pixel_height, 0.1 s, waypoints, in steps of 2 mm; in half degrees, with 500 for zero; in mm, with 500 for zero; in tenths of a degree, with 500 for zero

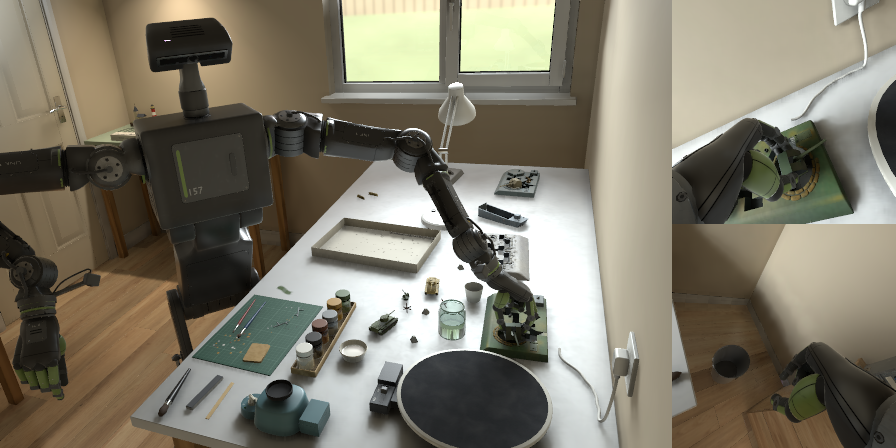R -569 665 811, 0 100 1, 27 1 -96, 12, tips 15 28 124, 15 66 125, 7 43 74, -10 40 66, -22 39 59. L 367 774 1069, -3 99 -14, -99 0 16, 28, tips 16 -24 124, 25 -66 125, 7 -67 125, -10 -43 56, -22 -42 51. Base. Camera 1567, -3 41 91, 100 7 0

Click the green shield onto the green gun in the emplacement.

R060386451500500500501t500500500i500500500m500500500r500500500l500500500 L513326396500500500485t504466487i497518493m498517493r500500499l501501501 B500500500
